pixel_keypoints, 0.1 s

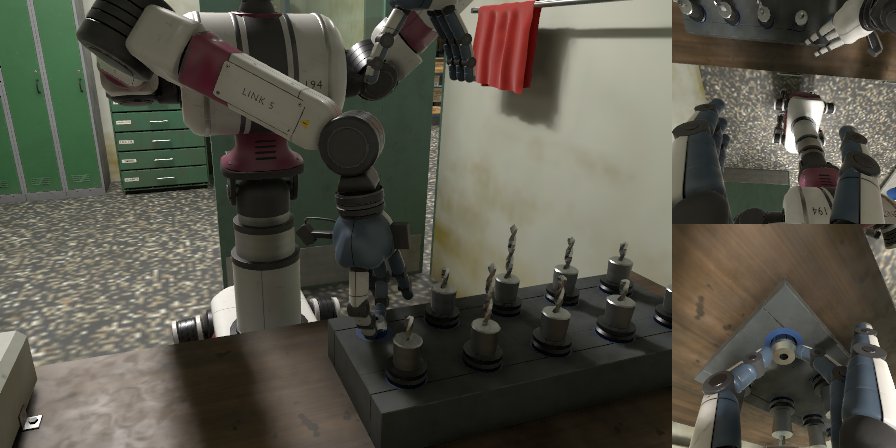R 51 124 671, 13 95 29, 37 -32 87, 23, tips 0 -21 145, 23 84 143, 0 19 147, -23 84 143. L 124 -229 765, 0 94 34, -95 10 -28, 126, tips 0 76 145, 23 -74 147, 0 -74 147, -23 -74 147. Camera 427, 0 -94 -34

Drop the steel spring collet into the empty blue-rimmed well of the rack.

R527507498531648495543622501t500497500i500501500m500503500r500501500 L586144500
